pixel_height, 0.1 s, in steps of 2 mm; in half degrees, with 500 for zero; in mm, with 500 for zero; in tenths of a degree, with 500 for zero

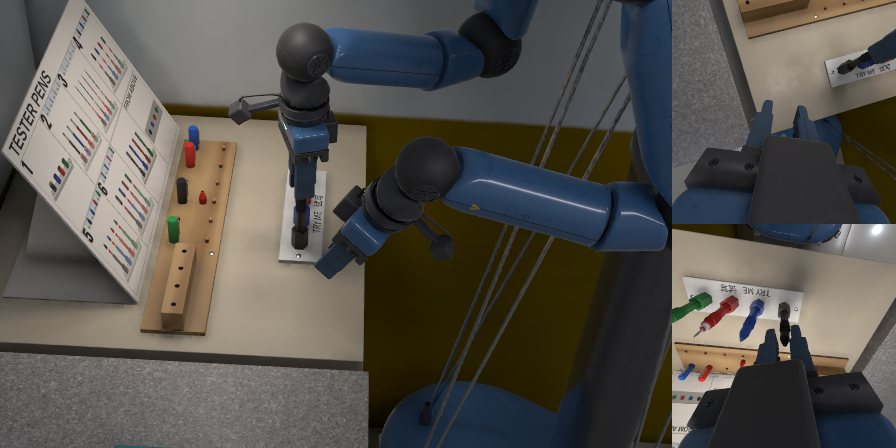R -5 958 1180, 1 100 0, 28 0 -96, 18. L 41 939 1007, -44 87 23, 46 0 89, 30. Base. Camera 1943, 3 66 75, 100 -5 0

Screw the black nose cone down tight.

R301183493500500500500 L333257502 B500500500
